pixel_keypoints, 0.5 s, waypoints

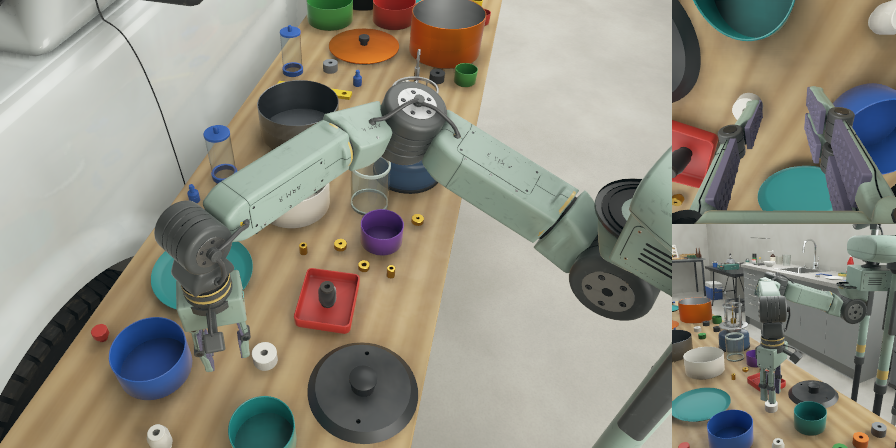R -165 188 858, 2 70 71, -98 16 -13, 40. Base. Camera 847, -1 -70 -71

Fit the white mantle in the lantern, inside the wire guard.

R295730435339788442295801441 B500500500
